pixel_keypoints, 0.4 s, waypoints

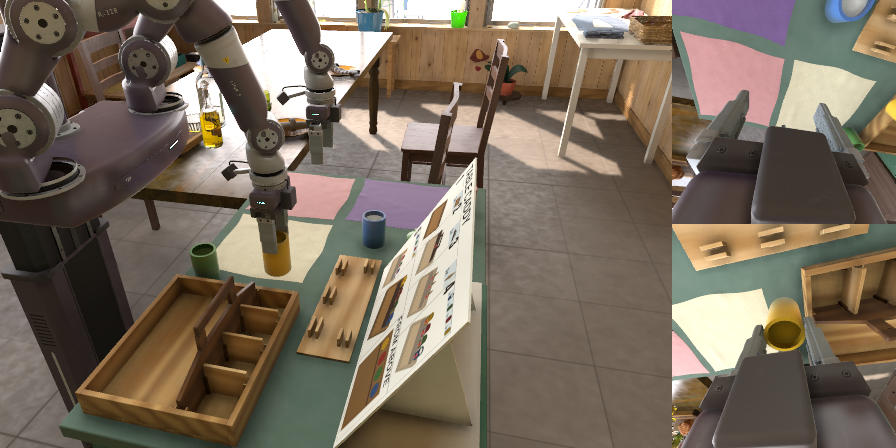R -120 29 1014, 3 85 52, -25 51 -82, 55. L -33 -179 1240, 2 85 52, -21 51 -83, 94. Base. Camera 1538, -2 -85 -52

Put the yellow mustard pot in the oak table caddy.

R427436456439506458428535460 L484317500 B500500500
